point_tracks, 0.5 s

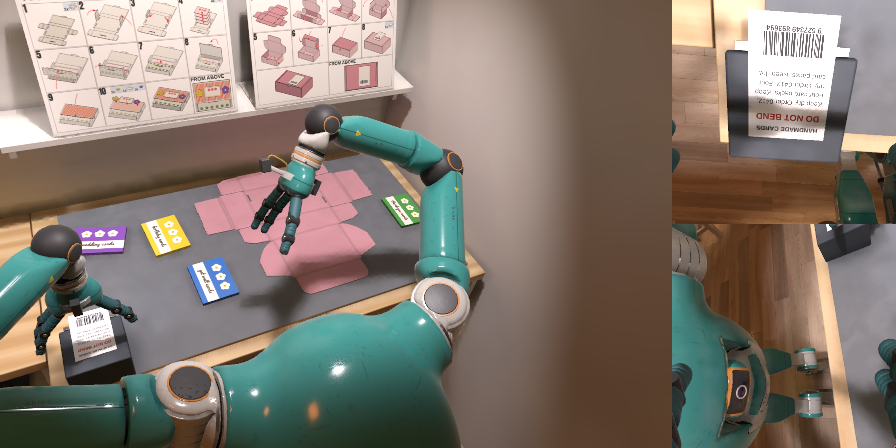R -122 21 985, -42 90 7, -43 -27 86, 126, tips 0 -75 146, 12 74 147, -12 74 147. L -476 205 977, -13 72 69, 88 -24 41, 126, tips 0 82 142, 12 -81 142, -12 -81 142. Base. Camera 1024, 13 -71 -69
0: (297.6, 177.0, 0.976)
1: (284.5, 245.3, 0.922)
2: (260.2, 223.5, 1.048)
3: (0.000, -0.075, 0.146)
4: (0.012, 0.074, 0.147)
5: (-0.012, 0.074, 0.147)
10: (72.0, 290.7, 0.895)
11: (126.2, 318.0, 1.007)
12: (43.6, 342.7, 0.947)
13: (0.000, 0.082, 0.142)
14: (0.012, -0.081, 0.142)
15: (-0.012, -0.081, 0.142)
base: (0.000, 0.000, 0.000)

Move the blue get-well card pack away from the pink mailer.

0: (281.7, 182.2, 0.979)
1: (285.8, 254.8, 0.991)
2: (258.1, 213.7, 1.091)
10: (71.9, 290.8, 0.895)
11: (126.2, 318.0, 1.007)
12: (43.5, 342.8, 0.947)
